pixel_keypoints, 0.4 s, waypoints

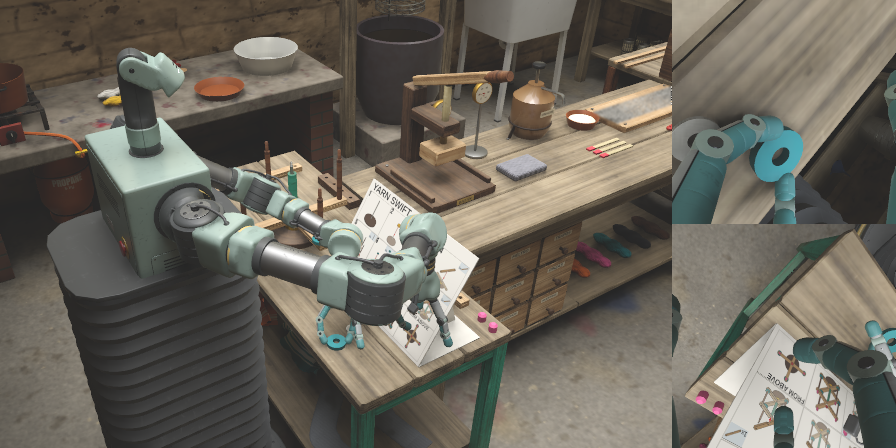R 173 215 1500, 0 83 56, -73 -38 57, 94, tips 0 -87 145, 15 8 146, -53 31 146. L 22 281 1688, -1 100 0, 41 1 -91, 82, tips 0 87 145, 10 -4 147, -43 -24 148. Base. Camera 1959, -1 -83 -56

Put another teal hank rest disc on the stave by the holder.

R582581500598663502559629498t500525501i523514500m514492500 L508570489516647493500640486t500500500i489498496m511505499 B500500500
